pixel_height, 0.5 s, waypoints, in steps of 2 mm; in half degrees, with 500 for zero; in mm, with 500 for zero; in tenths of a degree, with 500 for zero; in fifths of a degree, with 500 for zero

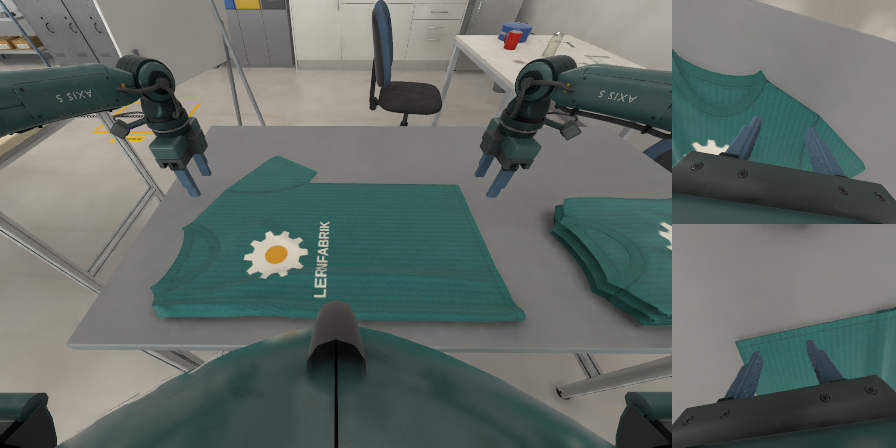R 336 361 444, 0 100 0, -1 0 -100, 61. L -305 362 448, 1 100 0, 1 0 100, 60. Base. Head 0 49. Camera 1261, 0 75 66, 100 0 0

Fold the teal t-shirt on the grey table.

R464206408500500500500 L217203407500500500500 B500500500
